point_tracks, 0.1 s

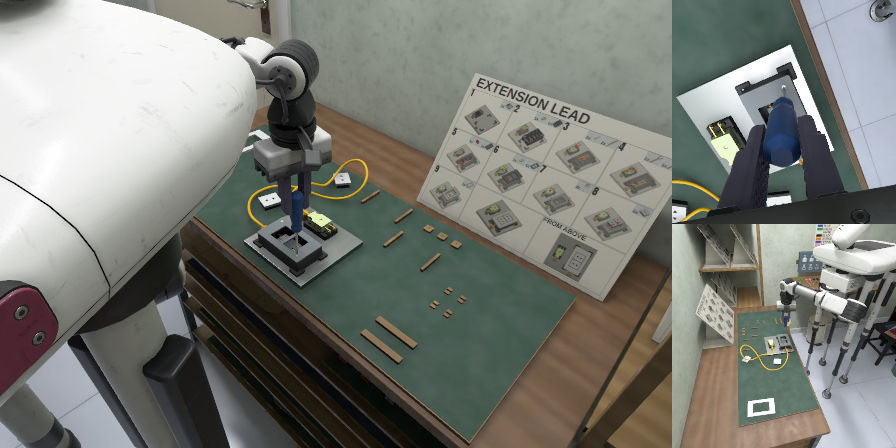R -68 -35 745, -3 76 64, -82 35 -46, 22. Base. Camera 636, 2 -76 -65
0: (292.0, 137.9, 0.668)
1: (304.9, 198.0, 0.755)
2: (283.2, 206.3, 0.736)
base: (0.000, 0.000, 0.000)

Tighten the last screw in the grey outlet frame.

0: (291.5, 138.4, 0.667)
1: (299.6, 197.7, 0.755)
2: (288.1, 207.7, 0.734)
